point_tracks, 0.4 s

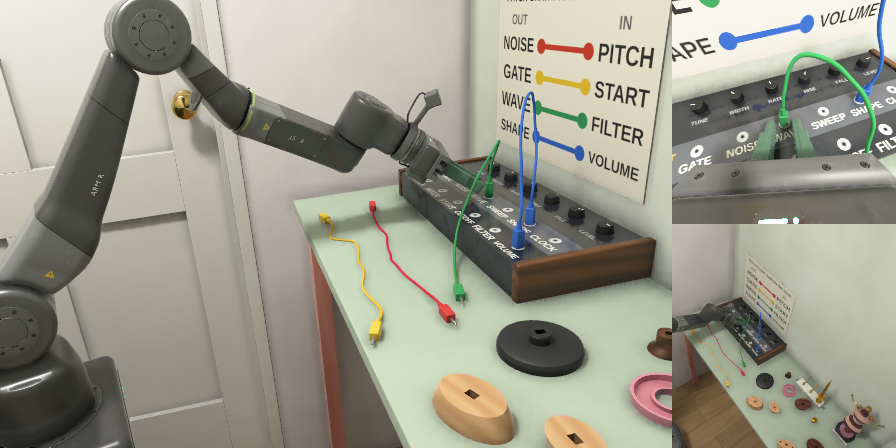R 241 -73 962, 87 47 16, -3 38 -93, 22. Base. Camera 401, -8 -92 -38
0: (415.0, 147.5, 0.943)
1: (470.6, 177.8, 0.982)
2: (475.3, 185.2, 0.943)
base: (0.000, 0.000, 0.000)

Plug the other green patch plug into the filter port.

0: (396.1, 129.9, 0.929)
1: (445.5, 169.7, 0.978)
2: (452.9, 174.0, 0.935)
